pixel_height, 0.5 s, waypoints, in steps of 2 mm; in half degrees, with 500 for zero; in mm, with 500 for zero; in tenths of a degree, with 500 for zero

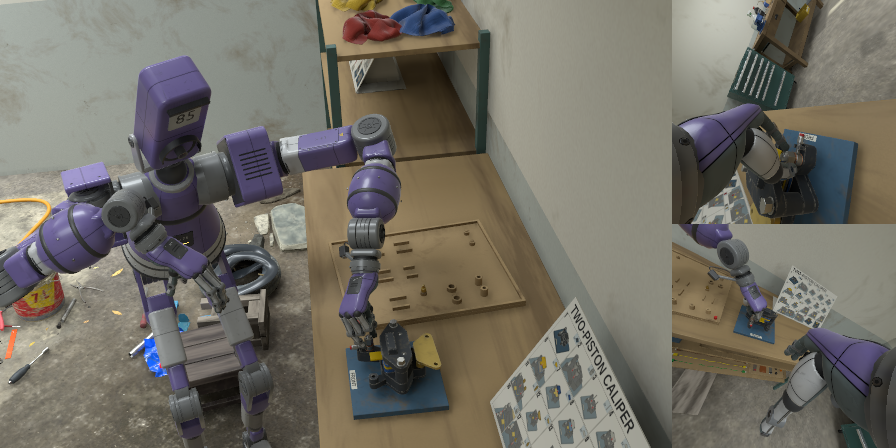R -343 925 1170, 1 100 0, 95 0 -32, 96, tips 15 -12 123, 21 106 124, 4 106 125, -13 107 122. L -15 1102 1214, 31 91 -26, 57 4 82, 12, tips 16 -27 124, 18 -64 126, 7 -45 63, -10 -42 56. Base. Camera 2014, -4 55 83, 100 7 0

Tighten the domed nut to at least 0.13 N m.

R196294545 L367337456500419500499t499499500i497499499m500501511r500502509 B500500500
